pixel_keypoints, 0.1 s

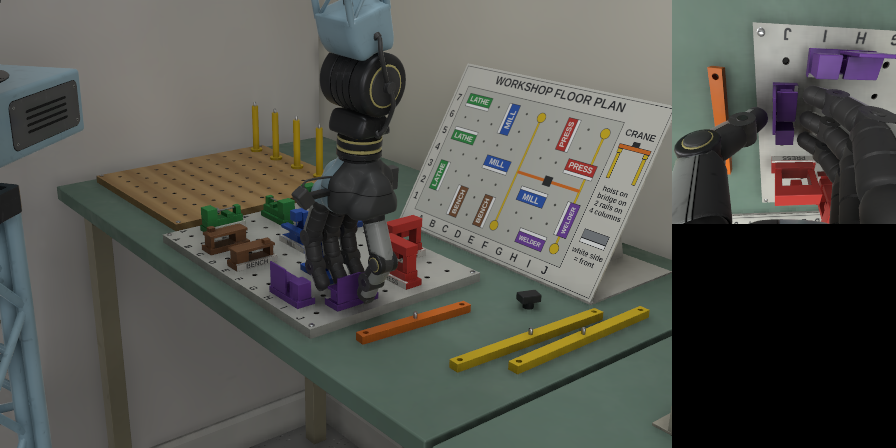R 23 74 1241, -4 92 39, -59 -33 74, 36, tips 0 -31 176, 30 29 179, 0 29 179, -30 28 178. Camera 539, 0 -94 -35

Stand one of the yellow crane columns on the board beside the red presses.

R520450498529584497503559499t500499500i500500500m500501500r500500500
